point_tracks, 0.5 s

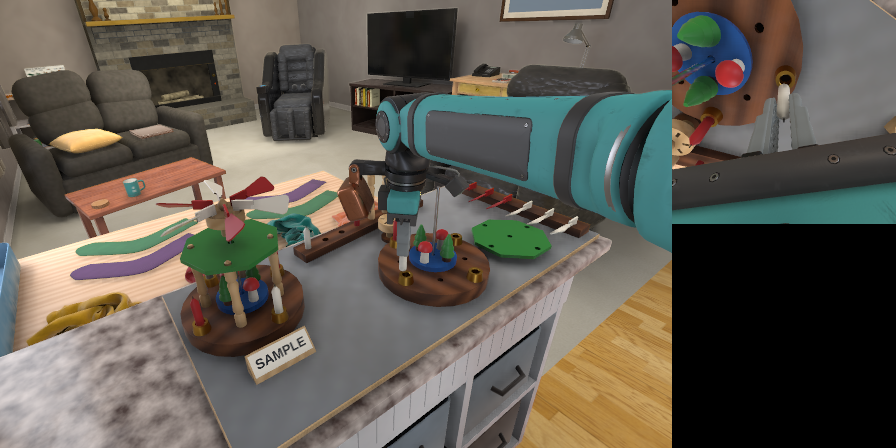R 123 40 691, 5 88 48, -27 48 -84, 13. Camera 1350, -5 -88 -48
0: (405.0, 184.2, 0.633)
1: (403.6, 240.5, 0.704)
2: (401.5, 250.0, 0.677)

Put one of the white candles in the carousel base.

0: (408.3, 187.6, 0.630)
1: (406.6, 244.6, 0.699)
2: (404.9, 252.7, 0.676)
